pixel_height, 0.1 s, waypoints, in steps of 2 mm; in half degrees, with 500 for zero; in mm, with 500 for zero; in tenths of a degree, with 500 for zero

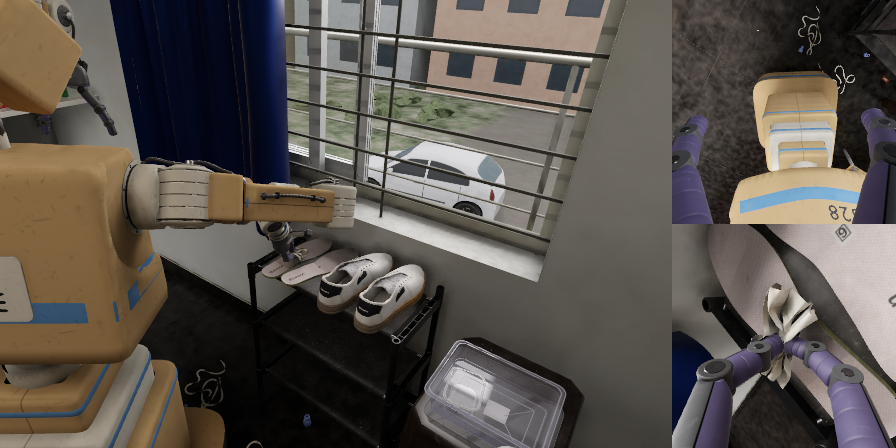R -112 699 1079, 16 81 57, -4 58 -82, 0, tips 0 -8 147, 0 8 148. L -582 306 970, 0 100 0, 100 0 4, 126, tips 0 75 146, 0 -74 147. Base. Camera 1268, 2 48 87, 100 -3 0

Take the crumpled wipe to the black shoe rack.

R290249289500500501500t500526485i500462474 L077128481500500500500 B500500500
